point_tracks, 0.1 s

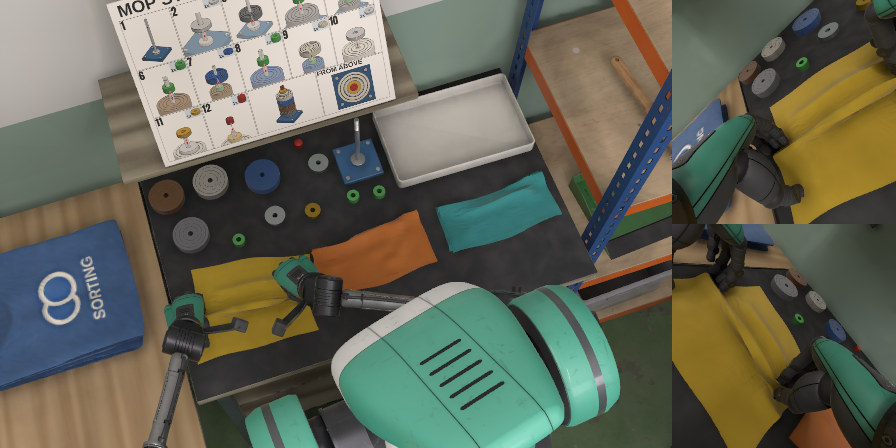R -89 141 1797, 3 38 92, -65 -69 31, 0, tips 13 38 125, 16 54 126, 3 51 126, -12 48 122, -27 49 109. L -269 203 1775, 5 44 89, 25 86 -44, 59, tips 15 -9 124, 21 -82 125, 4 -86 125, -13 -82 122, -27 -81 109. Base. Camera 1709, -4 -41 -91
0: (286.9, 272.6, 1.686)
1: (294.4, 295.8, 1.794)
2: (288.2, 288.7, 1.800)
3: (0.013, 0.038, 0.125)
4: (0.016, 0.054, 0.126)
5: (0.003, 0.051, 0.126)
6: (-0.012, 0.048, 0.122)
7: (-0.027, 0.049, 0.109)
10: (189.4, 302.6, 1.668)
11: (204.9, 342.4, 1.758)
12: (197.7, 306.4, 1.793)
13: (0.015, -0.009, 0.124)
14: (0.021, -0.082, 0.125)
15: (0.004, -0.086, 0.125)
16: (-0.013, -0.082, 0.122)
17: (-0.027, -0.081, 0.109)
base: (0.000, 0.000, 0.000)

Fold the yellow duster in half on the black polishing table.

0: (287.0, 272.3, 1.687)
1: (294.6, 295.5, 1.795)
2: (288.4, 288.4, 1.801)
3: (0.017, 0.062, 0.115)
4: (0.019, 0.037, 0.119)
5: (0.004, 0.045, 0.123)
6: (-0.012, 0.046, 0.122)
10: (189.5, 302.1, 1.669)
11: (204.6, 339.5, 1.761)
12: (198.0, 307.0, 1.792)
13: (0.015, -0.013, 0.124)
14: (0.021, -0.077, 0.125)
15: (0.004, -0.081, 0.125)
16: (-0.013, -0.077, 0.122)
17: (-0.027, -0.076, 0.109)
